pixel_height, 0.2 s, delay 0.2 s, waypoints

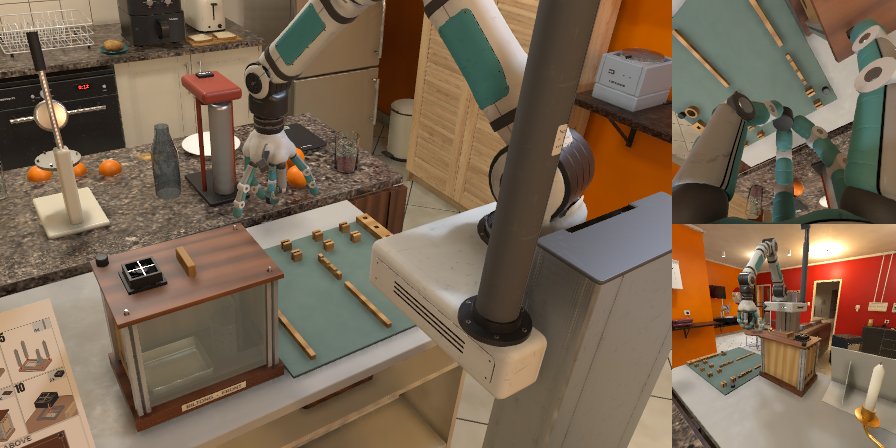R -109 633 1123, 1 100 1, -56 0 83, 16, tips 0 -15 146, 90 -29 145, 10 12 146, -10 14 146, -89 -29 145. Base. Camera 935, 2 53 85, 100 -5 0

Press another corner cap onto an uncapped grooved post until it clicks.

R238197327499501500486t500514492i500500500m491489493r508489492l500500500 B500500500
